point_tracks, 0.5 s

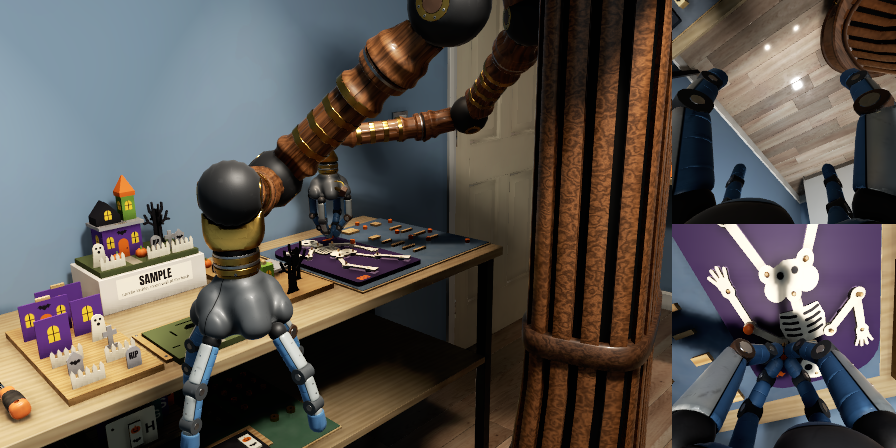R -15 23 1823, 4 96 26, -93 -6 37, 10, tips 0 -15 178, 14 0 178, 0 14 177, -15 0 178. L -117 234 818, 5 97 26, 53 -24 81, 195, tips 0 110 179, 110 0 179, 0 -110 179, -110 0 179. Base. Camera 559, -4 -97 -26
0: (328.2, 191.6, 1.791)
1: (334.5, 230.8, 1.818)
2: (325.4, 230.1, 1.829)
3: (0.000, -0.015, 0.178)
4: (0.014, 0.000, 0.178)
5: (0.000, 0.014, 0.177)
6: (-0.015, 0.000, 0.178)
10: (240.8, 314.0, 0.787)
11: (295.1, 362.0, 0.905)
12: (190.6, 438.3, 0.730)
13: (0.000, 0.110, 0.179)
14: (0.110, 0.000, 0.179)
15: (0.000, -0.110, 0.179)
16: (-0.110, 0.000, 0.179)
base: (0.000, 0.000, 0.000)

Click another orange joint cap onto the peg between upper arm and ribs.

0: (328.6, 193.5, 1.789)
1: (333.5, 232.6, 1.816)
2: (327.4, 232.2, 1.824)
3: (0.000, -0.009, 0.175)
4: (0.004, 0.001, 0.172)
5: (0.000, 0.006, 0.173)
6: (-0.004, 0.000, 0.172)
10: (241.1, 313.7, 0.787)
11: (295.2, 361.9, 0.905)
12: (190.8, 438.0, 0.730)
